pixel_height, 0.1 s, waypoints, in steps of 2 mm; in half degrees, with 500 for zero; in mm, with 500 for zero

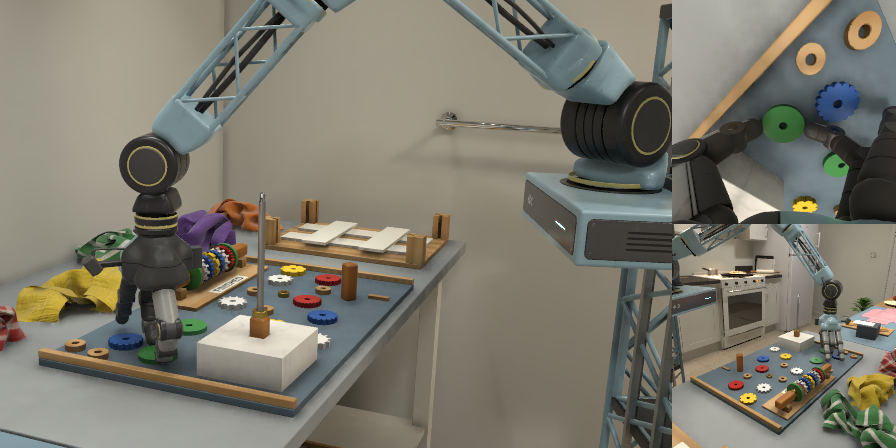R -243 439 1086, 0 100 1, -41 0 91, 51, tips 0 -39 161, 30 124 157, 0 36 163, -30 124 157. Camera 1243, 1 22 98, 100 -4 0

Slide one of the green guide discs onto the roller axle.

R157351400500500500494t500502496i500499500m500495497r500500501
